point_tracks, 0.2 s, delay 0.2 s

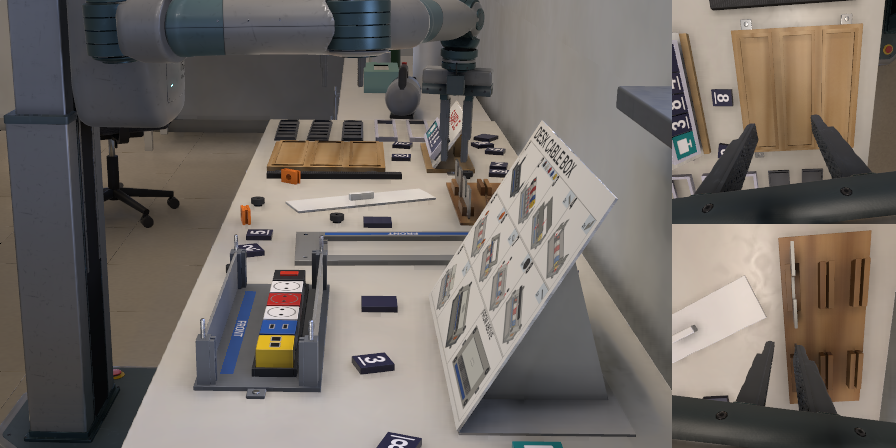R 227 -133 2004, -2 96 28, 97 8 -21, 26. L 15 -325 2377, -1 96 28, -100 2 -7, 70. Base. Camera 533, 0 -96 -28
0: (456.3, 91.5, 1.970)
1: (441.4, 153.0, 2.009)
2: (465.2, 154.5, 1.999)
10: (341.9, 26.9, 2.343)
11: (321.8, 80.4, 2.373)
12: (361.2, 80.2, 2.380)
base: (0.000, 0.000, 0.000)

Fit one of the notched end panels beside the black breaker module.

0: (462.4, 88.1, 2.018)
1: (448.6, 148.9, 2.052)
2: (471.9, 149.0, 2.051)
10: (341.8, 26.8, 2.343)
11: (321.7, 80.3, 2.373)
12: (361.1, 80.1, 2.379)
